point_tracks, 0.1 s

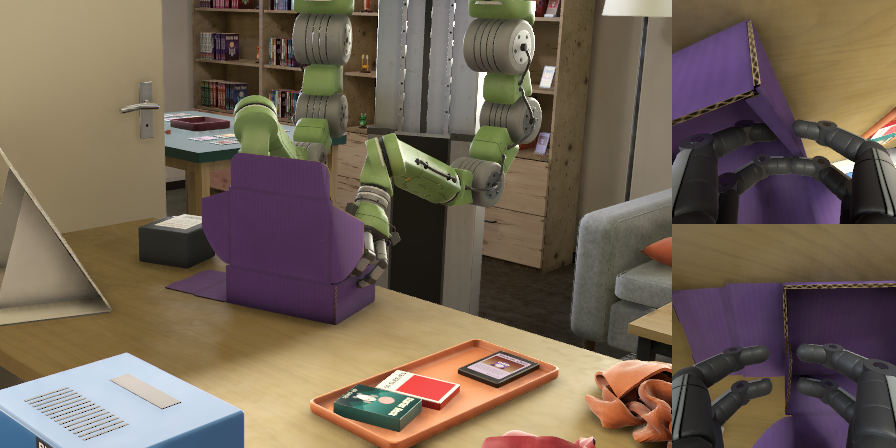R -162 62 1646, -6 99 16, 88 13 -45, 24, tips 18 -20 131, 18 20 130, -18 20 131, -18 -20 131. L 18 104 1542, -29 90 -32, 68 -4 -73, 9, tips 19 14 132, 18 -11 125, -18 2 127, -18 13 127. Base. Camera 1283, 2 -97 -24
0: (251.2, 192.2, 1.627)
1: (238.2, 254.3, 1.656)
2: (258.1, 257.8, 1.636)
3: (0.018, -0.020, 0.131)
4: (0.018, 0.020, 0.130)
5: (-0.018, 0.020, 0.131)
6: (-0.018, -0.020, 0.131)
10: (364.5, 220.8, 1.580)
11: (350.9, 282.7, 1.531)
12: (339.6, 282.6, 1.552)
13: (0.019, 0.014, 0.132)
14: (0.018, -0.011, 0.125)
15: (-0.018, 0.002, 0.127)
16: (-0.018, 0.013, 0.127)
base: (0.000, 0.000, 0.000)

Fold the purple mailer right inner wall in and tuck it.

0: (235.1, 187.5, 1.626)
1: (228.6, 249.6, 1.662)
2: (248.1, 251.8, 1.642)
10: (363.6, 226.7, 1.582)
11: (348.2, 289.1, 1.537)
12: (340.4, 288.8, 1.552)
13: (0.018, -0.002, 0.120)
14: (0.018, 0.002, 0.119)
15: (-0.018, 0.017, 0.116)
16: (-0.018, -0.006, 0.118)
